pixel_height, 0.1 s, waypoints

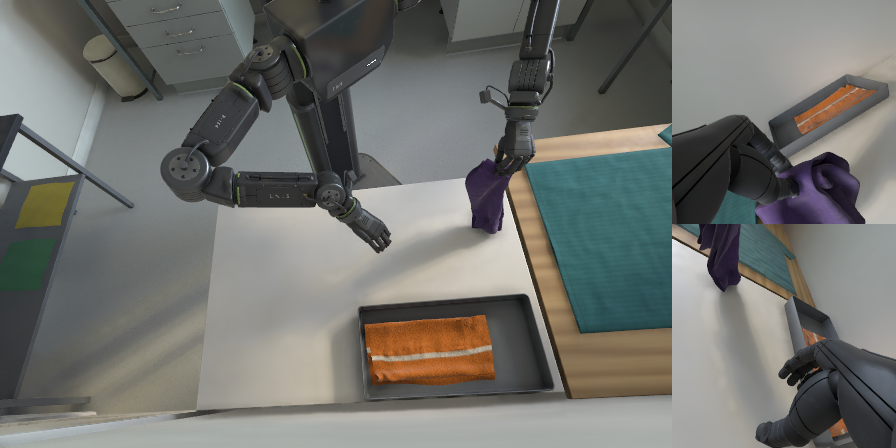R -16 836 354, 0 100 0, 86 0 -52, 50, tips 12 8 105, 18 70 105, 4 71 105, -11 71 103, -23 73 92. L 281 731 459, -23 95 -19, -6 18 98, 3, tips 9 -27 106, 14 -42 105, 3 -43 107, -11 -39 103, -23 -40 92. Base. Camera 959, -12 90 42, 99 13 0

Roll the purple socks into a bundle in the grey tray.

R372234123500500501500t500499500i500500500m500500500r500500500l500500499 L522151252498480508497t507475491i502512495m501508496r500500499l500499500 B500500500
